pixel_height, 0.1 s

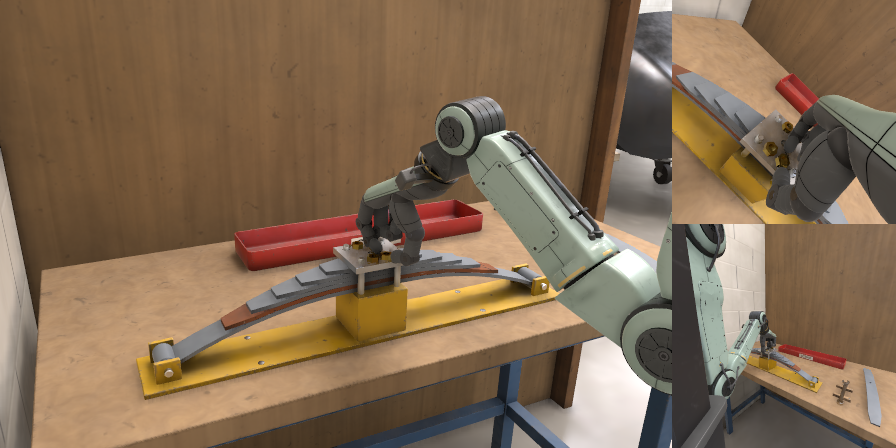R 81 381 855, -1 100 2, -59 -3 81, 14, tips 22 33 129, 23 78 130, 8 52 85, -13 49 74. Base. Camera 516, 0 35 94, 100 0 0

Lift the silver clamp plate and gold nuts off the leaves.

R387257135500500500499t500501500i500500500m499501504r500499505 B500500500
